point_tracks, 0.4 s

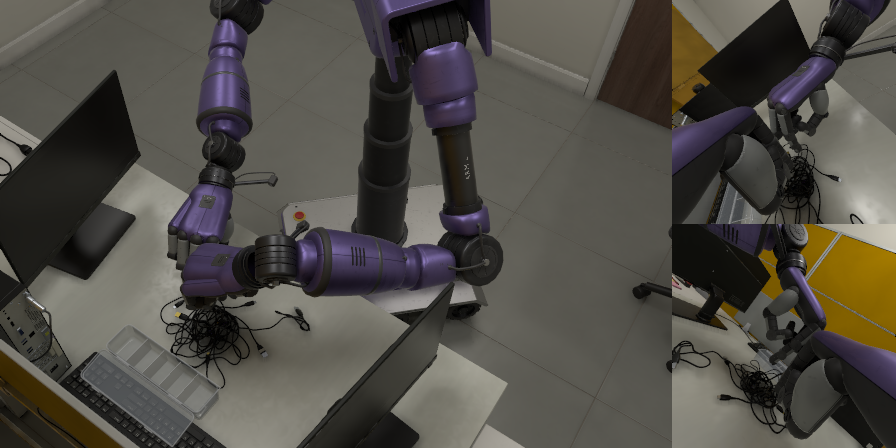R -314 148 1749, -11 94 32, -15 30 -94, 0, tips 37 77 141, 30 84 217, 10 77 130, -17 70 116, -39 68 105. L -271 170 1682, -8 58 81, 92 36 -17, 0, tips 37 -77 141, 30 -84 218, 11 -76 130, -17 -70 116, -39 -67 104. Camera 2286, 2 -63 -78
0: (210.5, 237.5, 1.711)
1: (209.1, 281.4, 1.759)
2: (206.5, 284.5, 1.740)
3: (0.037, 0.077, 0.141)
4: (0.030, 0.084, 0.217)
5: (0.010, 0.077, 0.130)
6: (-0.017, 0.070, 0.116)
7: (-0.039, 0.068, 0.105)
10: (218.0, 267.7, 1.584)
11: (224.5, 296.0, 1.680)
12: (217.0, 292.9, 1.683)
13: (0.037, -0.077, 0.141)
14: (0.030, -0.084, 0.218)
15: (0.011, -0.076, 0.130)
16: (-0.017, -0.070, 0.116)
17: (-0.039, -0.067, 0.104)

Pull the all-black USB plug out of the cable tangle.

0: (214.3, 245.9, 1.718)
1: (212.6, 289.9, 1.763)
2: (210.2, 292.9, 1.744)
3: (0.036, 0.077, 0.141)
4: (0.029, 0.085, 0.217)
5: (0.010, 0.076, 0.130)
7: (-0.038, 0.068, 0.105)
10: (183.8, 278.3, 1.575)
11: (188.0, 304.9, 1.672)
12: (181.2, 300.5, 1.676)
13: (0.037, -0.078, 0.141)
